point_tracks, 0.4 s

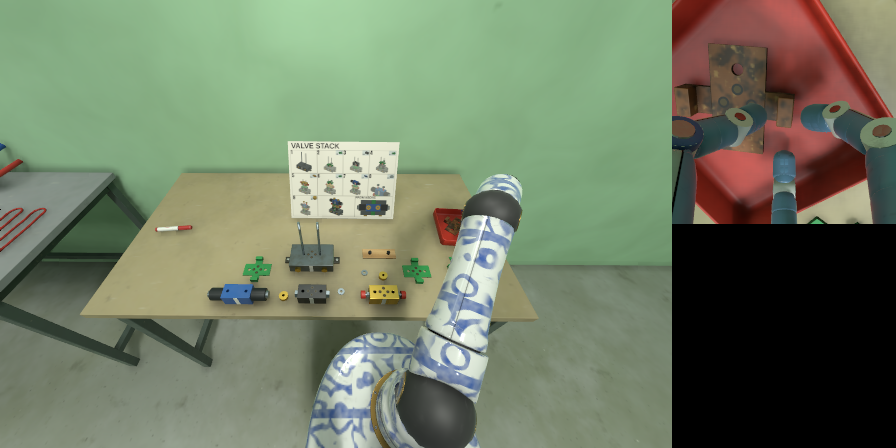R 503 17 919, 5 49 87, 31 82 -48, 34, tips 0 -22 146, 19 11 146, -26 16 149. Base. Head 0 48. Camera 731, 0 -67 -74
0: (481.9, 210.5, 0.814)
1: (462.8, 221.6, 0.932)
2: (470.9, 233.3, 0.906)
3: (0.000, -0.022, 0.146)
4: (0.019, 0.011, 0.146)
5: (-0.026, 0.016, 0.149)
base: (0.000, 0.000, 0.000)
head: (0.001, 0.839)

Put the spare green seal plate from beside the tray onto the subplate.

0: (495.5, 213.3, 0.746)
1: (468.8, 227.3, 0.858)
2: (482.2, 237.2, 0.838)
3: (0.000, -0.024, 0.146)
4: (0.021, 0.012, 0.146)
5: (-0.022, 0.014, 0.147)
